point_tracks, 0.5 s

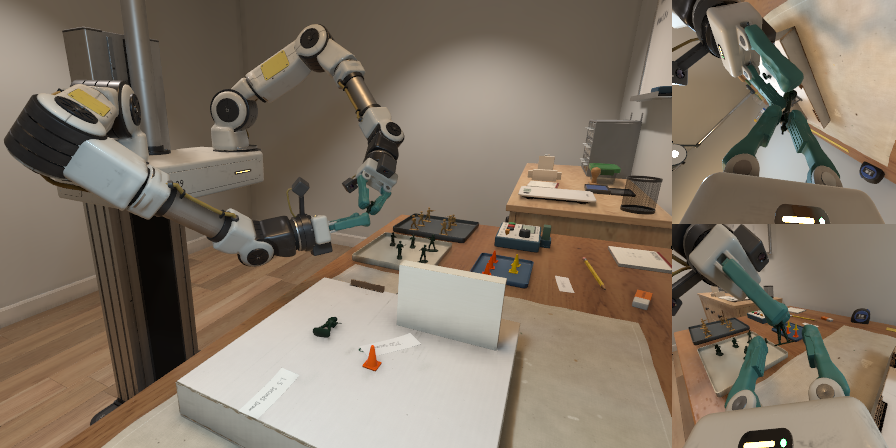R 40 -7 726, 95 -21 24, 25 3 -97, 40. L 64 -37 736, -23 77 -60, 85 46 26, 7. Camera 327, 0 -96 -28
0: (294.0, 233.5, 0.697)
1: (351.7, 219.0, 0.755)
2: (361.6, 219.5, 0.697)
10: (379.4, 161.0, 0.808)
11: (374.8, 206.9, 0.739)
12: (363.1, 200.3, 0.732)

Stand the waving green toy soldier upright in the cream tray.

0: (281.4, 229.0, 0.687)
1: (341.4, 220.2, 0.747)
2: (351.1, 224.9, 0.690)
10: (379.5, 151.7, 0.821)
11: (376.6, 198.4, 0.759)
12: (367.4, 194.6, 0.754)
